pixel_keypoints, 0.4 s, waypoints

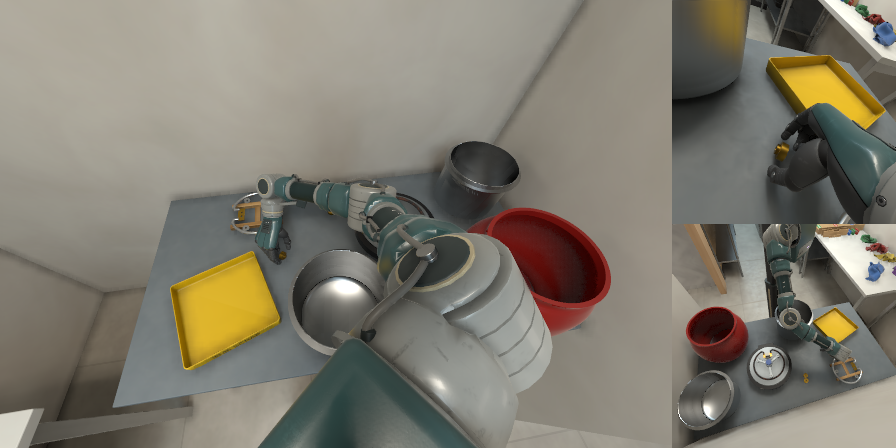R -168 96 792, 21 64 74, -41 75 -52, 26, tips 15 18 124, 15 75 125, 6 43 74, -10 40 66, -22 39 59. Base. Head -48 56. Camera 733, 0 -56 -83

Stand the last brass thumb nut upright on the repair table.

R425508517449537497443550504t500500500m500500500r500500500l500500499 B500500500 E500500
